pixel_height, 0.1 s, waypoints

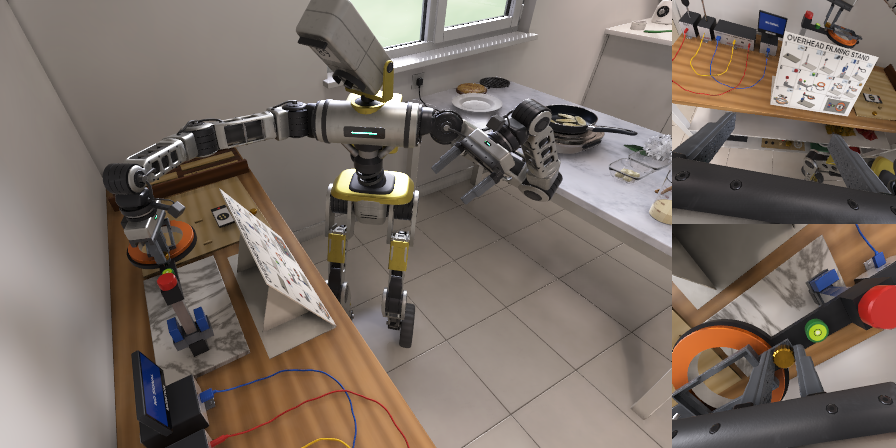R -445 585 624, 0 100 0, 13 0 -99, 25. L 236 469 698, -77 59 -23, -34 -8 94, 110. Base. Camera 849, -3 64 77, 100 5 0

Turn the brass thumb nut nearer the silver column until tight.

R161253262501554499476 L451181380 B500500500
